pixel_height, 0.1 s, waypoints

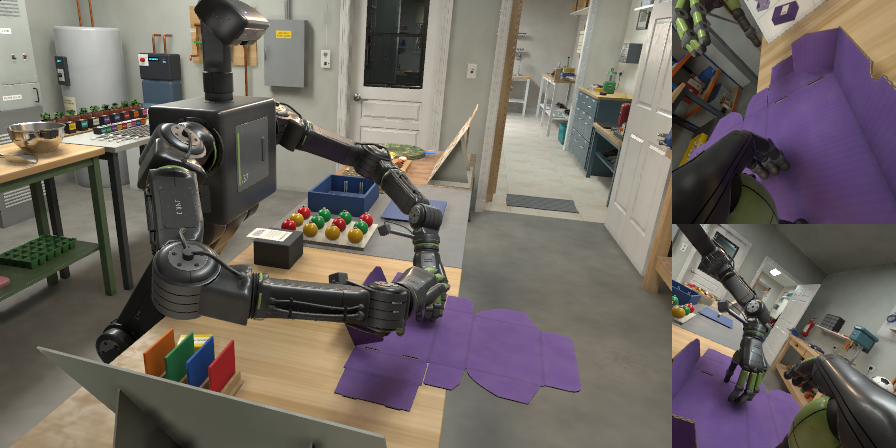R 165 478 865, 21 81 54, 51 -56 65, 96, tips 15 -10 124, 21 104 125, 4 104 126, -13 104 122, -28 103 103. L 216 600 1068, 0 100 -1, 0 1 100, 56, tips 16 -8 124, 21 -78 125, 4 -81 125, -12 -83 122, -27 -82 111. Base. Camera 617, 1 34 94, 100 -3 0

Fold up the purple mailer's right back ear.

R446325121504521507500t500500500i500500500m500500500r500500500l500500500 L416313003502500501499t499497500i500497500m500500500r500500500l499496498 B500500500
